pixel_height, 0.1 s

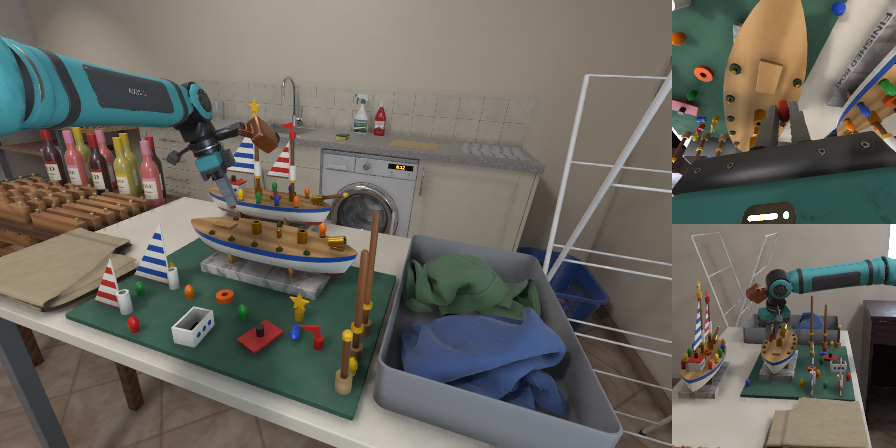R -241 267 737, 34 94 6, -19 0 98, 16. Base. Camera 443, 2 40 92, 100 -5 0

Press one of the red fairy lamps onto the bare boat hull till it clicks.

R233203155500505500484 B500500500
